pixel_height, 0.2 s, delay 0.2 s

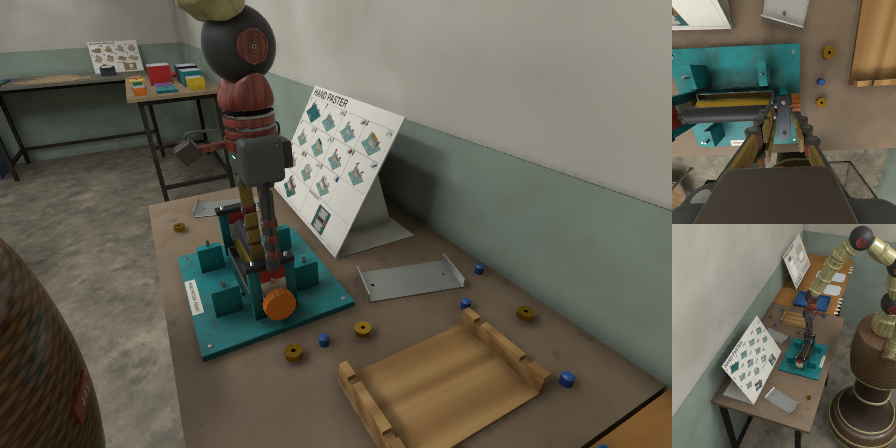R -110 305 470, 0 100 -1, 45 -1 -89, 28. Base. Camera 433, -2 49 87, 100 3 0

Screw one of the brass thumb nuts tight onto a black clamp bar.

R268253152500475500512 B500500500
